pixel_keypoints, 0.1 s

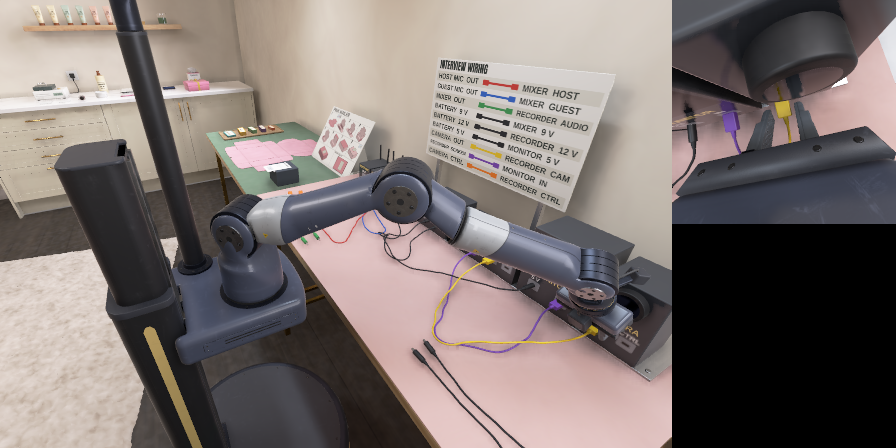R 535 215 703, 50 59 64, 45 45 -77, 32. Base. Camera 1429, -1 -86 -51

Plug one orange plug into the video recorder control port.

R751604480738631483765656482 B500500500
